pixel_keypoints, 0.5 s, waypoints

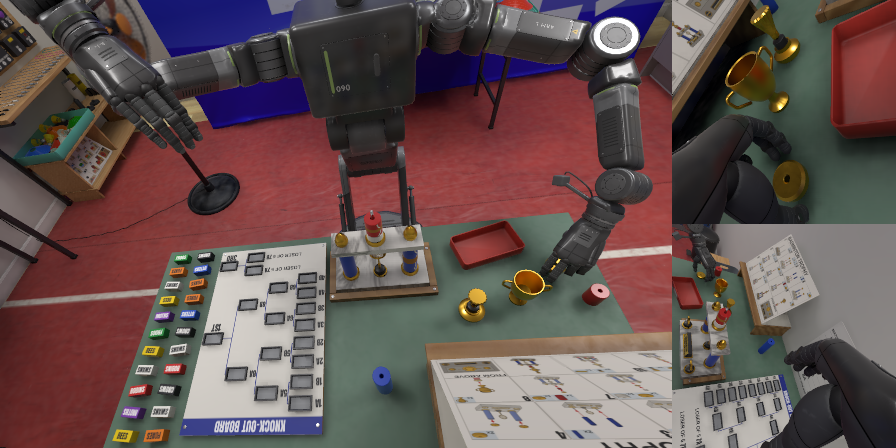R -264 -160 515, 18 57 80, 75 44 -49, 96, tips 15 -12 123, 21 106 124, 4 106 125, -13 107 122, -28 104 102. L 533 98 769, 18 58 79, 69 -65 32, 57, tips 15 -11 124, 24 -83 125, 6 -83 125, -10 -41 66, -21 -39 59. Base. Camera 1641, -18 -58 -80

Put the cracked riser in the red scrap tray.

R285241500321337500357368500 L737518499t500500500i500500500m500500500r500500500l500500500 B500500500
